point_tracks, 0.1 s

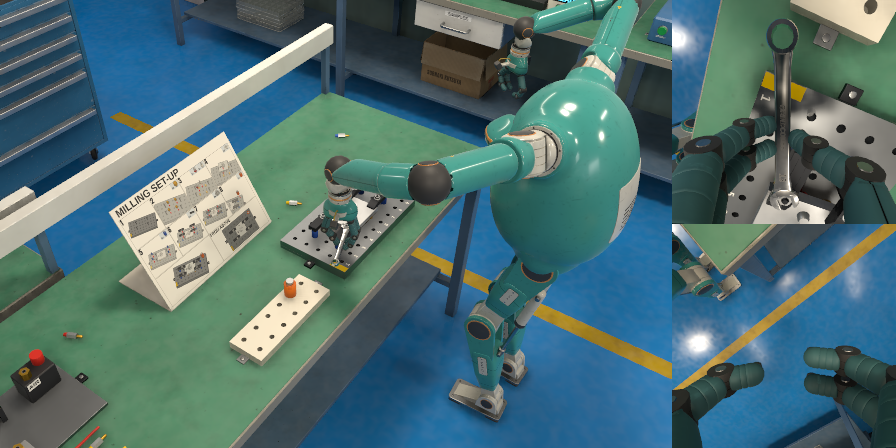R 588 -439 2262, -2 75 66, -35 -63 70, 30, tips 0 -24 130, 12 23 131, -12 23 130. L 14 47 1799, 3 76 65, -96 -16 22, 9, tips 0 12 145, 12 -14 147, -12 -13 147. Base. Camera 1311, 1 -75 -66
0: (516.6, 60.4, 2.183)
1: (513.4, 96.4, 2.245)
2: (505.5, 89.2, 2.280)
3: (0.000, -0.024, 0.130)
4: (0.012, 0.023, 0.131)
5: (-0.012, 0.023, 0.130)
10: (339.2, 205.5, 1.721)
11: (335.1, 239.5, 1.802)
12: (345.4, 241.2, 1.796)
13: (0.000, 0.012, 0.145)
14: (0.012, -0.014, 0.147)
15: (-0.012, -0.013, 0.147)
base: (0.000, 0.000, 0.000)

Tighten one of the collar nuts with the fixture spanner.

0: (516.4, 60.4, 2.183)
1: (513.2, 96.5, 2.245)
2: (505.3, 89.2, 2.280)
5: (-0.012, 0.023, 0.131)
10: (335.3, 204.2, 1.723)
11: (332.5, 238.3, 1.804)
12: (339.4, 240.2, 1.798)
13: (0.000, 0.002, 0.140)
14: (0.012, -0.002, 0.143)
15: (-0.012, -0.002, 0.143)
